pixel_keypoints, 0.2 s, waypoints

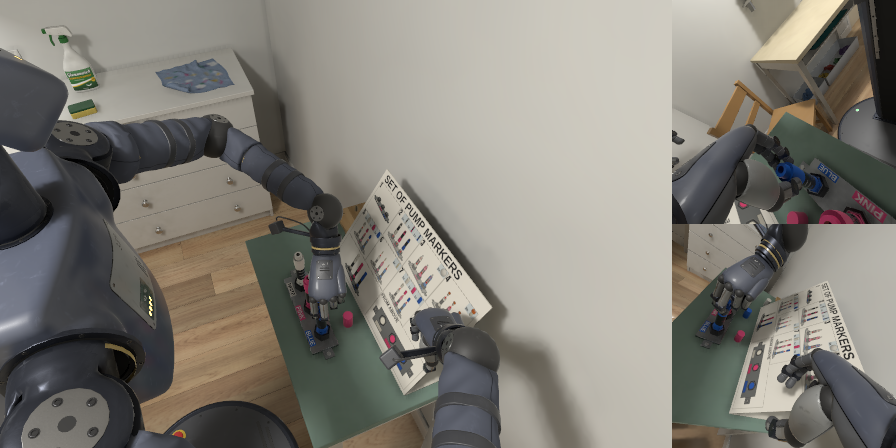R 160 231 773, 3 68 73, -8 -73 68, 45, tips 15 16 124, 23 77 125, 6 77 125, -10 40 66, -22 40 60. L -33 184 931, 3 69 73, 1 -73 69, 15, tips 22 -32 124, 23 -64 126, 4 -59 124, -10 -43 56, -22 -42 51. Camera 929, -3 -68 -73

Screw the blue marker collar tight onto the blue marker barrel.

R595636500590712500582662500t500500500i500500500m500500500r500500500l500500499 L481575499485618494484629505t496493498i500505499m501502499r500500500l500500500
